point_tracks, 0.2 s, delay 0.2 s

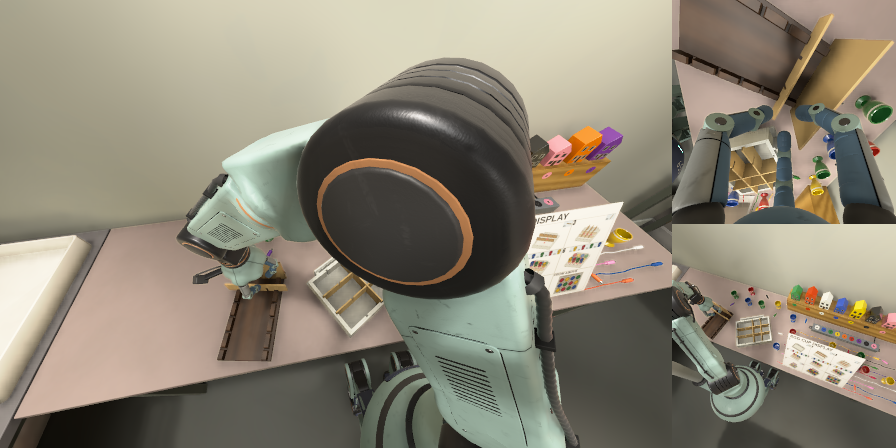R -201 140 584, 1 51 86, 7 -86 51, 31, tips 0 -23 146, 20 12 146, -20 12 146. Base. Camera 685, 0 -60 -80
0: (240.7, 259.7, 0.480)
1: (255.6, 286.6, 0.571)
2: (260.3, 267.5, 0.596)
3: (0.000, -0.023, 0.146)
4: (0.020, 0.012, 0.146)
5: (-0.020, 0.012, 0.146)
base: (0.000, 0.000, 0.000)

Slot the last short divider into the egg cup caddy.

0: (231.0, 265.1, 0.510)
1: (246.9, 289.7, 0.601)
2: (250.7, 271.2, 0.627)
4: (0.021, 0.012, 0.147)
5: (-0.020, 0.012, 0.147)
